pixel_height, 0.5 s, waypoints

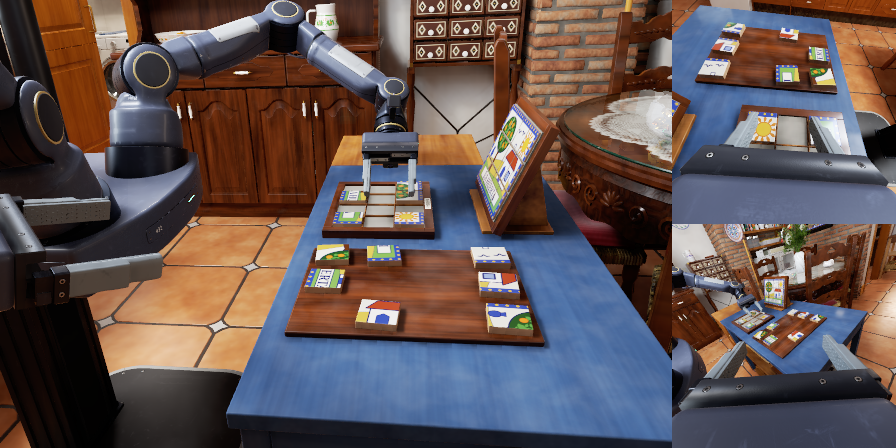R -204 193 419, 72 23 65, 64 14 -76, 110. L 86 358 939, -10 62 -78, -99 0 13, 74. Base. Camera 435, -2 41 91, 100 5 0

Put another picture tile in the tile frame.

R118235242500500500500 L340232074502501500500 B500500500
